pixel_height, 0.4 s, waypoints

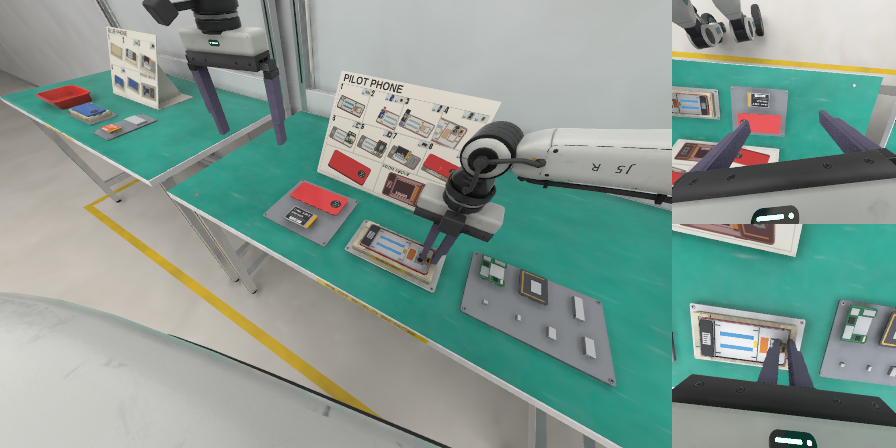R 211 423 275, 0 100 0, 86 0 -52, 14. L -178 229 454, 0 100 0, -95 0 31, 128. Base. Camera 464, 0 76 65, 100 0 0

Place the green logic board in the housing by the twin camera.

R430253043499500500502 L250131235 B500500500
